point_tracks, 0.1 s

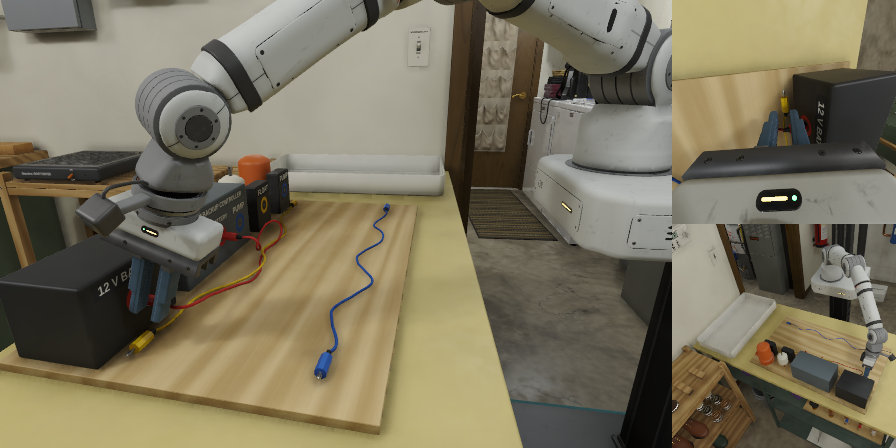R -211 92 471, -31 87 39, -93 -37 8, 17. Base. Camera 308, -2 -94 -33
0: (165.6, 211.0, 0.425)
1: (163.6, 310.1, 0.470)
2: (135.0, 297.6, 0.473)
base: (0.000, 0.000, 0.000)

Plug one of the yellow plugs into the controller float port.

0: (164.4, 217.3, 0.429)
1: (162.5, 315.0, 0.473)
2: (134.2, 302.6, 0.476)
